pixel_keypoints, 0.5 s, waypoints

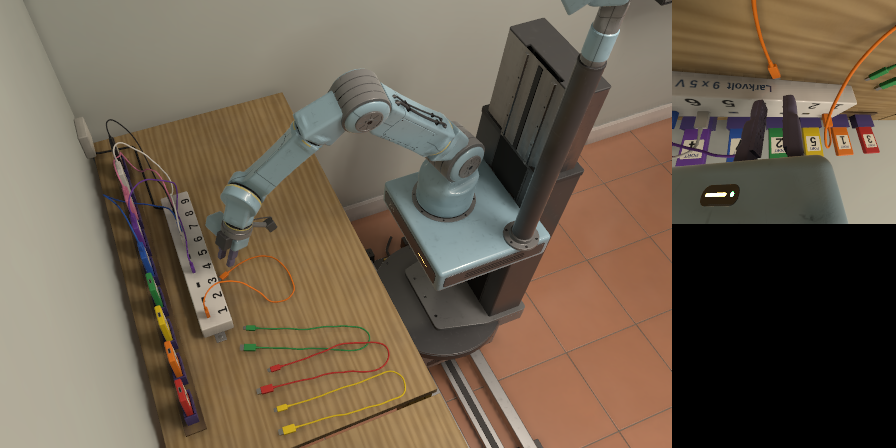R -246 83 1476, -27 76 60, 72 57 -40, 20. Base. Camera 1303, 0 -60 -80

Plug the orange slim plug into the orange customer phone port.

R401500512389550512400566511 B500500500
